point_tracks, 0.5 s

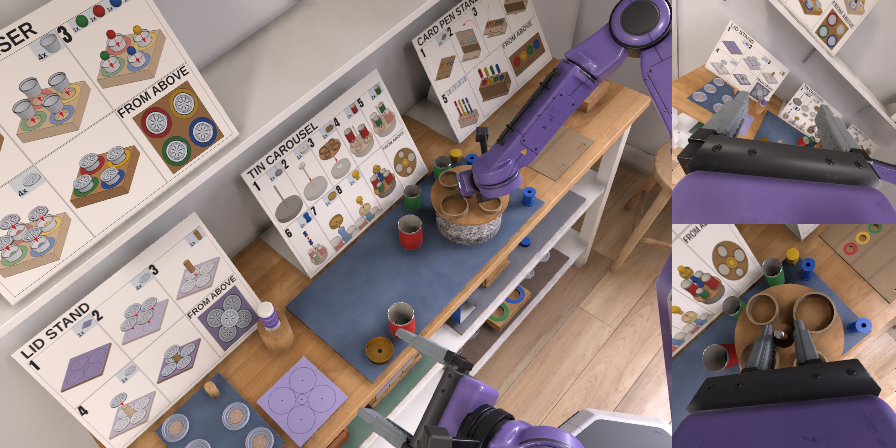R 295 -88 1329, -2 3 100, 96 -26 2, 29. L 66 185 730, -67 -29 68, 44 -90 5, 94. Camera 1173, -15 -60 -79
0: (483.2, 177.3, 1.209)
1: (458.3, 185.9, 1.328)
2: (479.5, 180.1, 1.329)
10: (471.3, 428.1, 0.649)
11: (410.0, 333.3, 0.733)
12: (368.7, 418.9, 0.727)

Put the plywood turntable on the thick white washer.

0: (482.0, 192.7, 1.247)
1: (460.1, 199.1, 1.367)
2: (476.1, 194.7, 1.368)
10: (471.4, 428.0, 0.649)
11: (410.0, 333.2, 0.733)
12: (368.8, 418.8, 0.727)
